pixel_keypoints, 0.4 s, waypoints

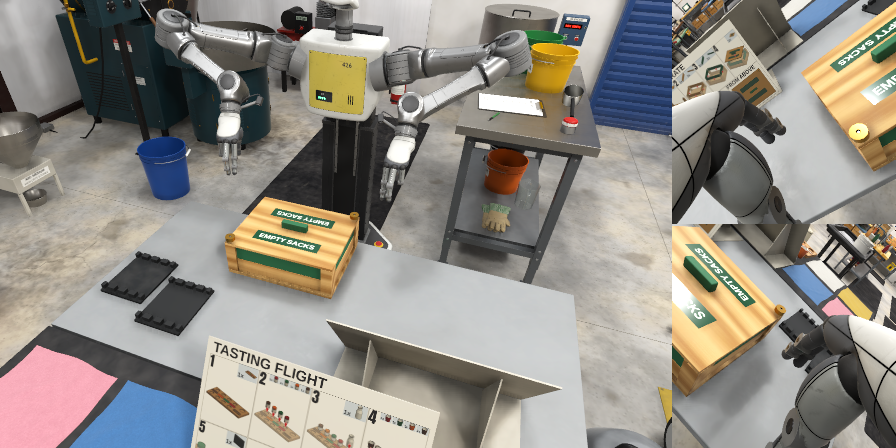R -318 -201 1415, -2 80 60, -6 59 -80, 104, tips 9 -10 133, 26 112 135, 7 113 135, -11 43 71. L 162 -113 1321, -3 81 59, 31 -56 77, 104, tips 9 10 133, 26 -113 135, 7 -113 136, -11 -44 71. Base. Camera 918, 2 -80 -60

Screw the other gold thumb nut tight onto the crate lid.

done
